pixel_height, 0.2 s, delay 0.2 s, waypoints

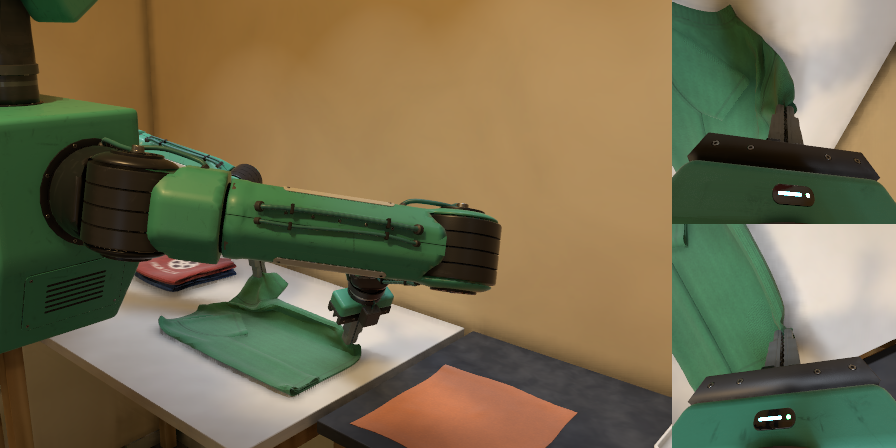R 33 587 1257, -19 90 38, 87 -2 49, 3. L -165 530 1472, 14 98 16, 65 -22 73, 2. Base. Camera 631, 0 28 96, 100 -1 0

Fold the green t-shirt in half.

R347335047506489493503 L250269109497500502498
